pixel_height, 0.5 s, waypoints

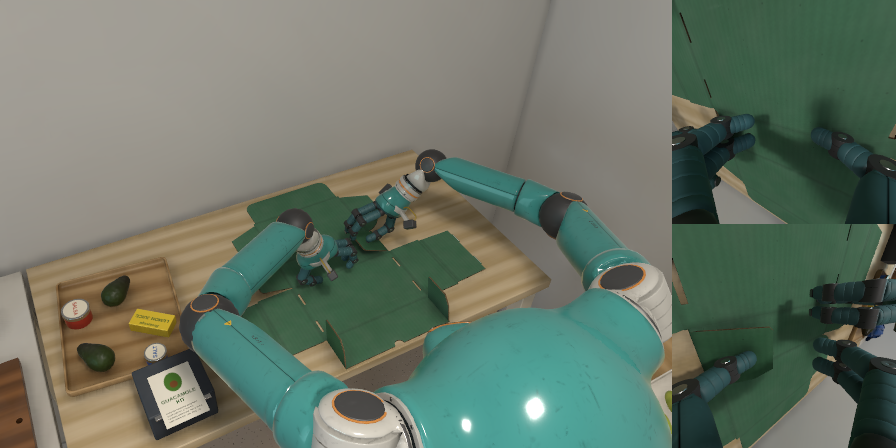R 81 972 1033, -64 74 -20, -61 -65 -46, 59, tips 0 -38 137, 12 38 139, -12 38 139. L 20 1001 949, 34 88 34, -82 45 -36, 58, tips 0 37 136, 12 -38 138, -12 -38 138. Base. Camera 1028, 2 67 74, 100 -3 0

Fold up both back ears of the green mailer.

R356243034500500500502t500498501i500500500m500500500 L332272022500500499507t500506502i500500500m500500500
